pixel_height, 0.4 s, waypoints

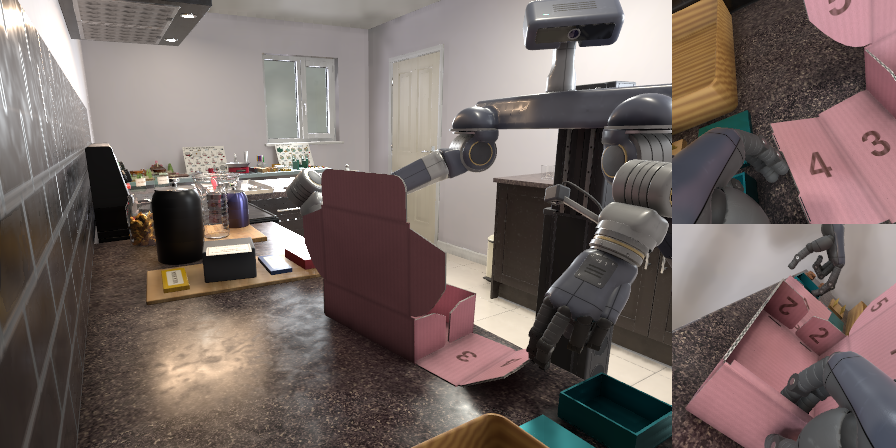R 31 305 804, 9 98 -16, 61 -18 -77, 4, tips 16 37 123, 24 56 124, 6 56 123, -10 43 55, -22 42 51. L 292 290 528, -4 97 26, 79 -13 60, 69, tips 14 -5 124, 20 -88 125, 6 -88 125, -10 -40 66, -21 -39 60. Base. Camera 350, 0 22 98, 100 2 0

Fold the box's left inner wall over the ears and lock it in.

R354289034502500498496t504533482i496486493m499489494r500499502l501500501 L537332067516525522499t500500500i507500501m500500500r500500500l500500500 B500500500
